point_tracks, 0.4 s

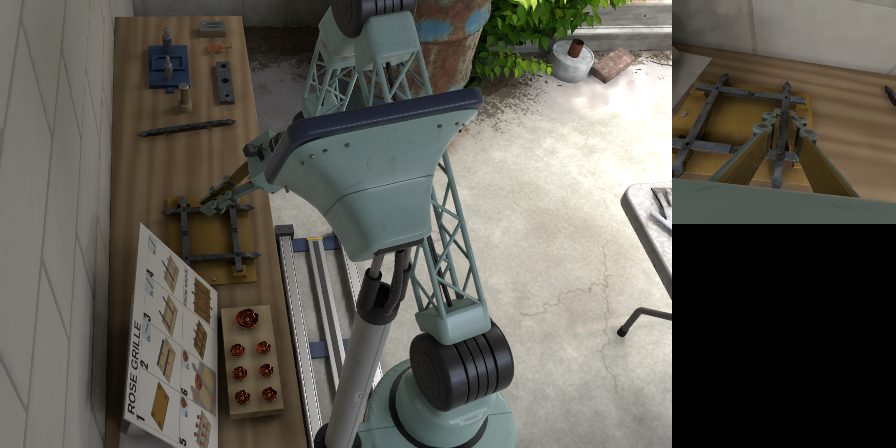R -311 -50 1815, -78 48 41, -16 -78 61, 13. Base. Camera 2185, 11 -63 -77
0: (244.6, 178.4, 1.766)
1: (209.9, 208.1, 1.805)
2: (209.1, 198.0, 1.825)
base: (0.000, 0.000, 0.000)

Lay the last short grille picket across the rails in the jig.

0: (244.6, 178.4, 1.766)
1: (210.1, 210.6, 1.800)
2: (208.9, 195.5, 1.830)
